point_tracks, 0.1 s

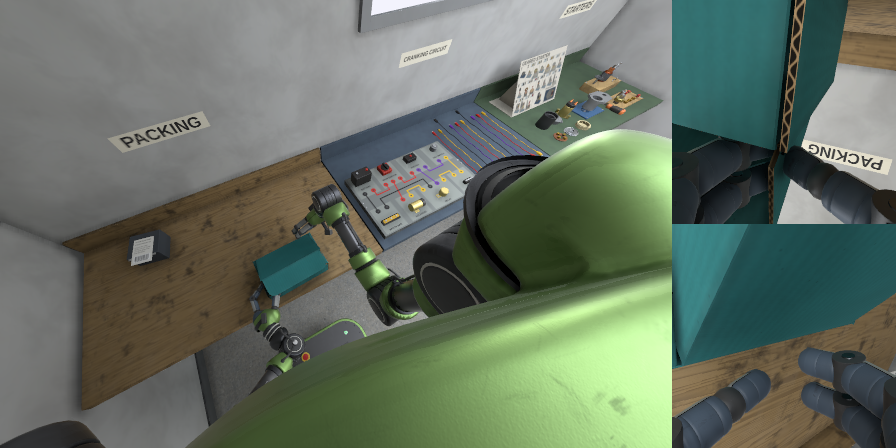R -138 34 867, -64 57 51, -49 20 -84, 17, tips 0 -17 144, 12 17 146, -12 17 146. L -258 222 810, -22 -86 46, -98 19 -9, 0, tips 0 7 142, 12 -7 143, -12 -7 145. Base. Camera 919, 0 -50 -87
0: (318.2, 213.6, 0.805)
1: (302.4, 230.8, 0.883)
2: (296.4, 233.1, 0.851)
3: (0.000, -0.017, 0.144)
4: (0.012, 0.017, 0.146)
5: (-0.012, 0.017, 0.146)
10: (266.1, 319.5, 0.755)
11: (260.8, 285.0, 0.809)
12: (266.4, 283.7, 0.811)
13: (0.000, 0.007, 0.142)
14: (0.012, -0.007, 0.143)
15: (-0.012, -0.007, 0.145)
base: (0.000, 0.000, 0.000)

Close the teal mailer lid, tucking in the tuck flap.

0: (311.3, 213.8, 0.833)
1: (296.4, 234.1, 0.897)
2: (291.0, 236.4, 0.861)
3: (0.000, -0.019, 0.145)
4: (0.012, 0.018, 0.146)
5: (-0.012, 0.018, 0.146)
10: (266.0, 319.0, 0.757)
11: (260.8, 284.6, 0.811)
12: (266.4, 283.4, 0.813)
13: (0.000, -0.008, 0.136)
14: (0.012, 0.016, 0.129)
15: (-0.012, 0.011, 0.134)
